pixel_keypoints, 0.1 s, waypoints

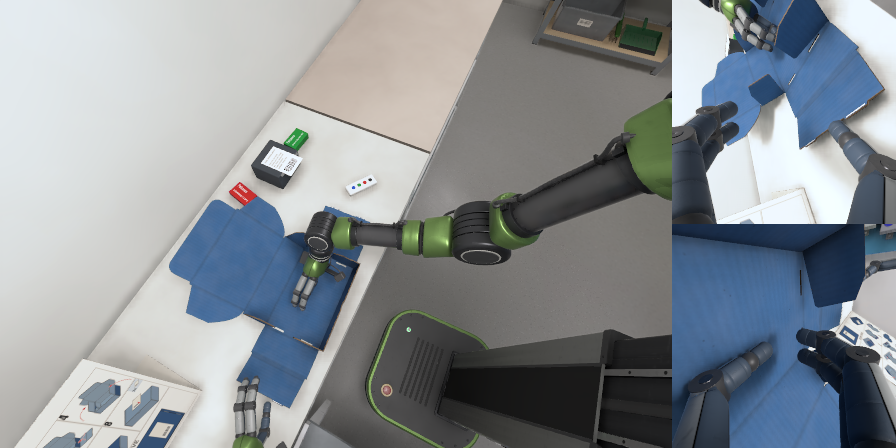R -92 212 868, -35 91 22, -26 13 -96, 24, tips 0 -20 145, 12 21 146, -12 21 146. L -173 388 703, -2 -57 82, 20 80 57, 93, tips 0 56 146, 12 -54 147, -12 -54 146. Base. Camera 903, -4 -42 -91

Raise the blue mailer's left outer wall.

R482558511473607527463622493t500469503i500500500m500499500 L404855506426781505416743505t500501500i500500499m500500500 B500500500
